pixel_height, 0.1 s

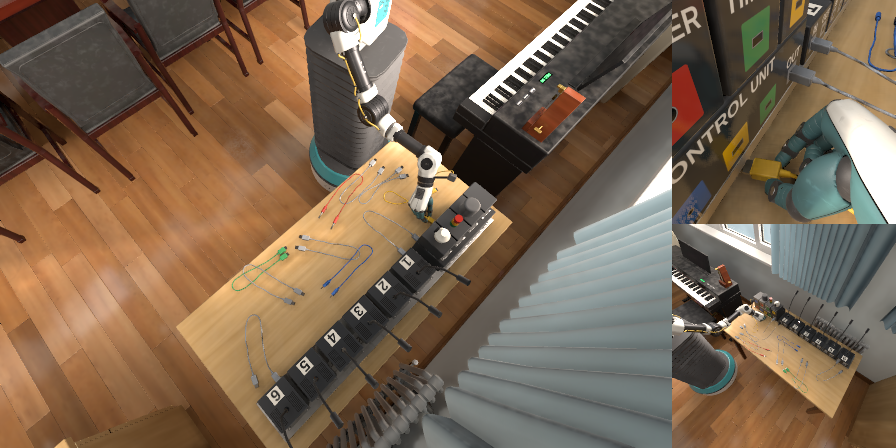R 361 1184 467, 40 86 -33, -63 0 -78, 4, tips 16 34 124, 16 62 125, 7 44 70, -10 41 62, -21 39 56. Base. Camera 1199, 0 94 35, 100 0 0

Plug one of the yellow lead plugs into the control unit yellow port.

R425213023497504497496t501511497i501489497m500500497r500500499l501500499 B500500500
